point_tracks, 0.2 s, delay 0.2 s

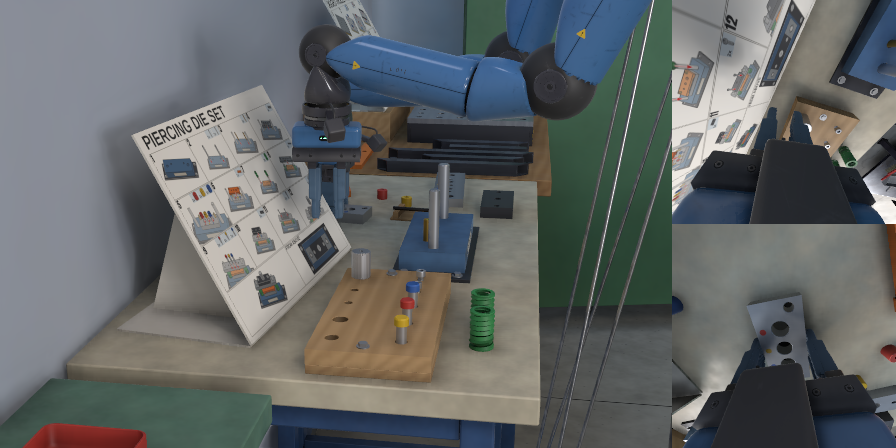R -3 -27 1853, 1 96 28, 32 -27 91, 58. L -12 -23 1467, 1 96 29, 100 1 -6, 22. Base. Camera 513, -1 -96 -28
0: (332.9, 143.5, 1.819)
1: (326.4, 213.9, 1.818)
2: (340.3, 202.9, 1.889)
10: (326.0, 124.9, 1.433)
11: (341.2, 207.2, 1.466)
12: (312.2, 206.9, 1.468)
base: (0.000, 0.000, 0.000)

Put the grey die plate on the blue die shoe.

0: (333.4, 140.5, 1.817)
1: (327.9, 210.3, 1.820)
2: (339.8, 200.7, 1.881)
10: (325.9, 124.8, 1.433)
11: (341.2, 207.2, 1.466)
12: (312.1, 206.9, 1.469)
